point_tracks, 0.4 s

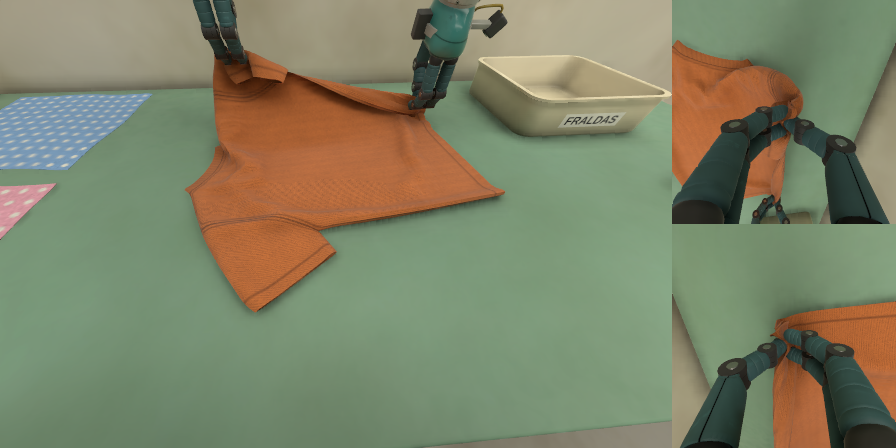R 152 -233 446, -3 41 91, 12 91 -41, 0, tips 0 -5 146, 12 8 146, -12 9 146. L -155 -258 363, -2 54 84, -11 -84 54, 0, tips 0 8 145, 12 -3 147, -12 -3 146. Base. Head 0 49. Camera 235, 0 -66 -75
0: (446.6, 20.1, 0.337)
1: (415.9, 92.9, 0.450)
2: (418.7, 100.4, 0.442)
3: (0.000, -0.005, 0.146)
4: (0.012, 0.008, 0.146)
5: (-0.012, 0.009, 0.146)
10: (194.6, -75.1, 0.263)
11: (232.8, 48.0, 0.369)
12: (231.2, 54.0, 0.358)
13: (0.000, 0.008, 0.145)
14: (0.012, -0.003, 0.147)
15: (-0.012, -0.003, 0.146)
base: (0.000, 0.000, 0.000)
head: (0.001, 0.851)

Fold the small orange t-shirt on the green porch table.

0: (447.2, 21.6, 0.338)
1: (416.2, 93.5, 0.451)
2: (418.9, 101.1, 0.443)
3: (0.000, 0.022, 0.129)
4: (0.012, -0.012, 0.137)
5: (-0.012, -0.012, 0.137)
10: (194.9, -73.8, 0.263)
11: (233.0, 48.4, 0.370)
12: (231.4, 54.6, 0.359)
13: (0.000, -0.016, 0.130)
14: (0.012, 0.017, 0.136)
15: (-0.012, 0.015, 0.136)
